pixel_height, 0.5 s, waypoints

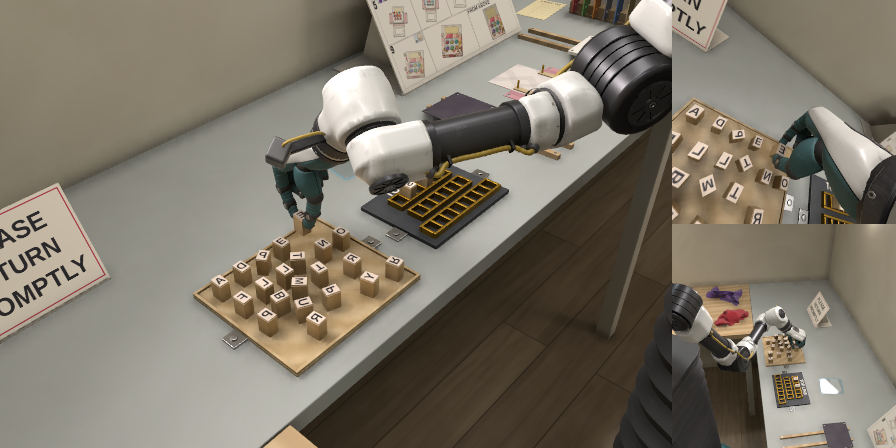R -65 542 738, -1 100 -1, -65 0 76, 6, tips 15 31 124, 15 61 125, 7 44 70, -10 40 62, -21 40 56. Base. Camera 604, -2 60 80, 100 3 0

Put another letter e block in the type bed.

R363180075501494499494t501512497i502489497m500500495r500501495l500500497 B500500500
